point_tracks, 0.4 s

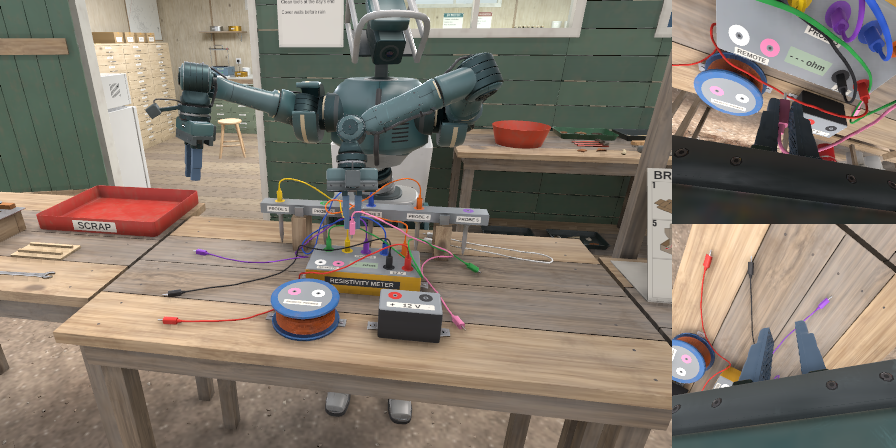R -329 -116 982, -13 94 30, -59 -32 74, 26. L 36 0 949, 0 100 -3, 100 0 0, 12. Base. Camera 539, 0 -92 -40
0: (193.5, 119.1, 0.946)
1: (195.4, 174.7, 0.965)
2: (188.4, 170.1, 0.999)
10: (350.8, 169.0, 0.953)
11: (358.3, 222.8, 0.949)
12: (343.9, 222.9, 0.949)
base: (0.000, 0.000, 0.000)

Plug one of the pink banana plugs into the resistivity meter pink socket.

0: (193.5, 119.0, 0.946)
1: (195.3, 174.5, 0.965)
2: (188.4, 169.9, 0.999)
10: (343.9, 190.5, 0.996)
11: (344.7, 242.1, 0.980)
12: (336.1, 241.6, 0.983)
